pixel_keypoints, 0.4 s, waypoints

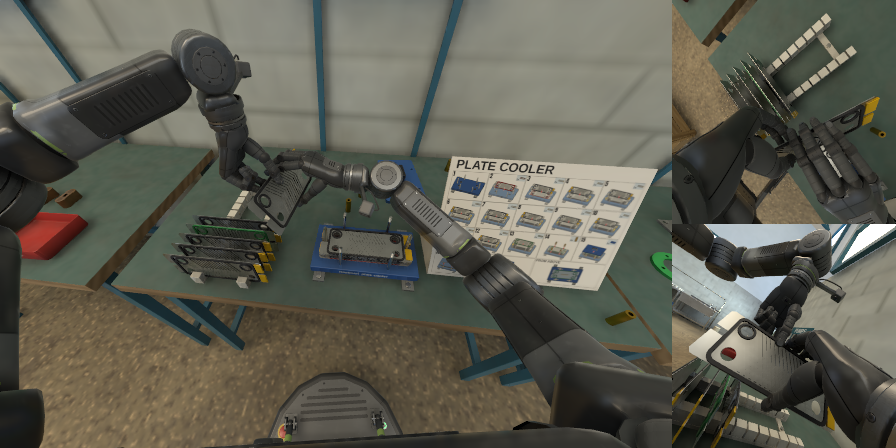R -113 -87 523, -80 33 50, -58 -64 -51, 85, tips 19 -3 126, 22 100 125, 3 94 125, -15 96 122, -28 100 105. L -136 -88 480, 64 57 52, 76 -37 -54, 19, tips 15 -30 124, 24 -64 125, 7 -64 125, -10 -41 61, -22 -39 56. Base. Head -3 46. Camera 539, 0 -67 -75

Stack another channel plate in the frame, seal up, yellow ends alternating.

R499413515472468506446431518t499519502i500494501m500494500r501495500l500500500 L368352463425417472417428467t500500500i500500500m500500500r500501504l501500503 B500500500
